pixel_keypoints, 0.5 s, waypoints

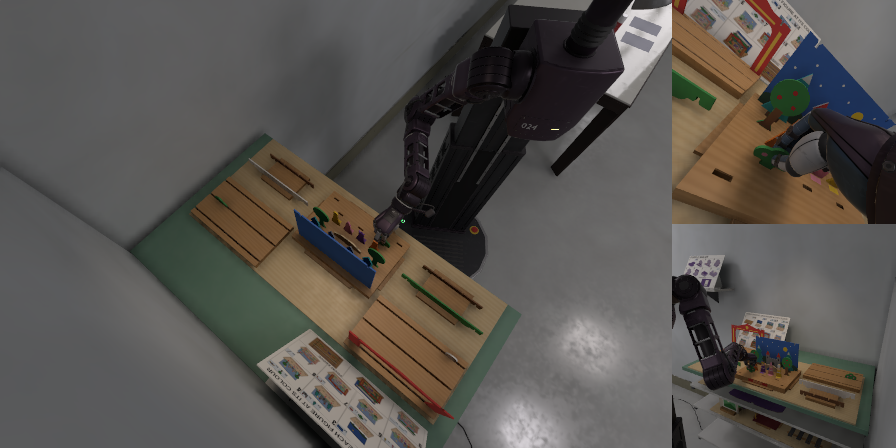R 148 48 1115, -14 58 80, -72 50 -49, 0, tips 12 32 104, 19 43 105, 5 46 105, -9 36 47, -18 35 43. Base. Camera 1953, 0 -43 -90

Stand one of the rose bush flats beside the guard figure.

R557487512547521508543526507t503510497i498493497m500496498r500499500l501499501
